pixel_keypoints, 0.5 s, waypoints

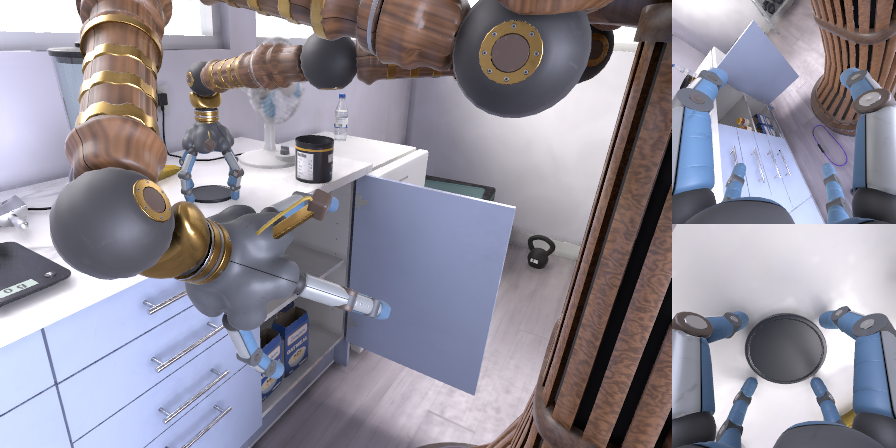R -334 -96 1213, -4 92 39, -88 -22 42, 136, tips 0 -78 179, 77 0 179, 0 77 179, -77 0 179. L -44 76 576, 42 27 87, 85 21 -48, 195, tips 0 110 179, 110 0 179, 0 -110 179, -110 0 179. Camera 1335, 5 -92 -39

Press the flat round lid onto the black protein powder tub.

R373379499399453498353435501t500499500i501500500m500501500r499500500 L409561500m500500500
